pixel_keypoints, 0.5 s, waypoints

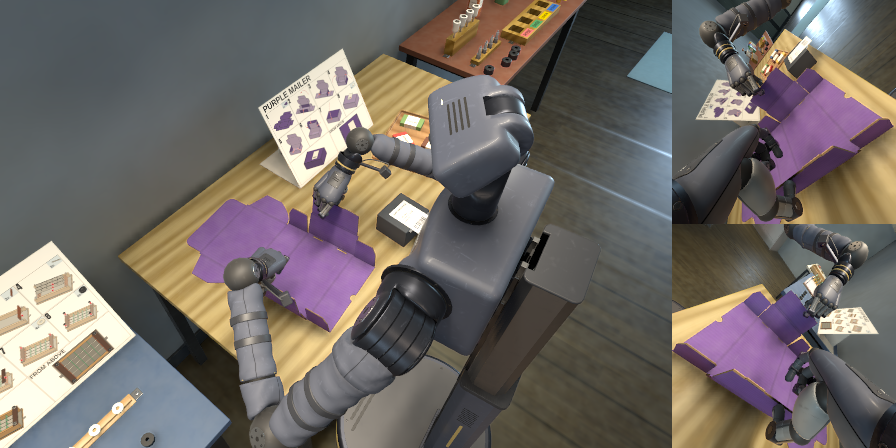R -18 -38 1333, -18 54 82, -56 63 -53, 23, tips 19 19 106, 17 70 107, 7 43 74, -10 40 66, -21 39 60. L -161 141 1189, -16 51 84, -51 69 -51, 23, tips 19 -18 106, 17 -69 107, 7 -44 74, -10 -41 66, -21 -39 59. Base. Camera 1161, 0 -63 -78

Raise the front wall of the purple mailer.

R477465479482504473472514477t499505500i501499500m500500500r500500499l500500500 L451563482453606484461588480t498495500i500500500m500500500r500500500l501500499 B500500500
